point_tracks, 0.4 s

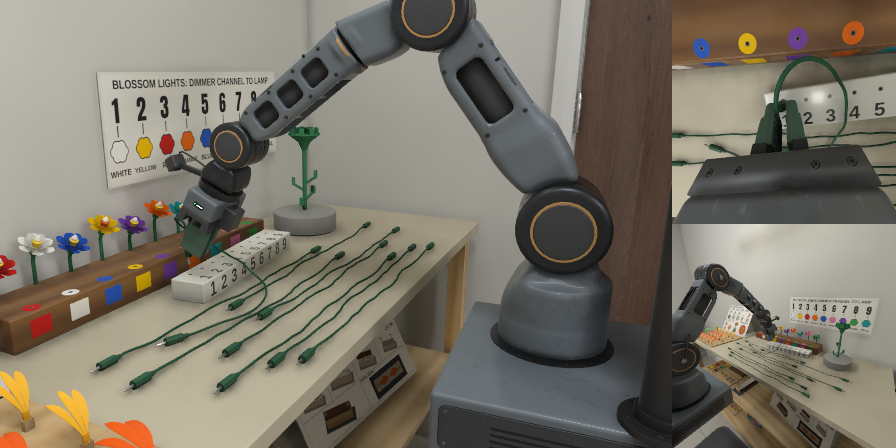R -228 33 958, -44 82 37, 34 -23 91, 10. Base. Camera 366, 0 -97 -25
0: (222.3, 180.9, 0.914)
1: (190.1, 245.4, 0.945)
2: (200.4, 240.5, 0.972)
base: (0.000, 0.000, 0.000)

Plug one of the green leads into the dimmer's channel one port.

0: (222.4, 181.2, 0.914)
1: (191.9, 244.9, 0.950)
2: (198.9, 241.6, 0.968)
